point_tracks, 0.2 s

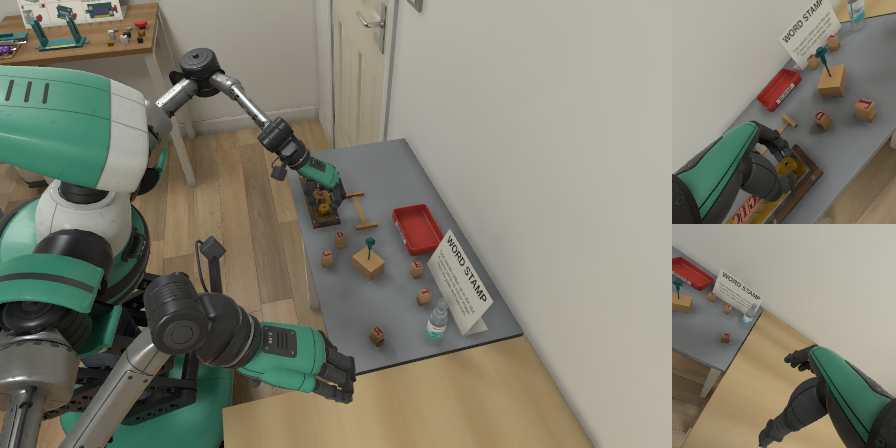R -48 200 556, 1 69 72, 99 -8 6, 96, tips 15 -12 123, 21 106 124, 4 106 125, -13 107 122, -28 104 102. L -30 -44 1044, -1 70 72, -100 -4 2, 23, tips 15 -28 124, 24 -66 125, 6 -66 125, -9 -40 61, -21 -39 55. Camera 765, -1 -69 -72
0: (290.9, 327.7, 0.470)
1: (254.7, 379.0, 0.553)
2: (342.5, 370.1, 0.560)
3: (0.015, -0.012, 0.123)
4: (0.021, 0.106, 0.124)
5: (0.004, 0.106, 0.125)
6: (-0.013, 0.107, 0.122)
7: (-0.028, 0.104, 0.102)
10: (322.4, 166.8, 0.958)
11: (314.2, 204.7, 1.045)
12: (331.6, 205.4, 1.044)
13: (0.015, -0.028, 0.124)
14: (0.024, -0.066, 0.125)
15: (0.006, -0.066, 0.125)
16: (-0.009, -0.040, 0.061)
17: (-0.021, -0.039, 0.055)

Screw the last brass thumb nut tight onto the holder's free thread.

0: (291.0, 328.0, 0.470)
1: (254.9, 379.2, 0.553)
2: (342.6, 370.2, 0.560)
10: (322.7, 166.9, 0.957)
11: (315.2, 207.6, 1.037)
12: (331.3, 202.5, 1.051)
16: (-0.009, -0.040, 0.062)
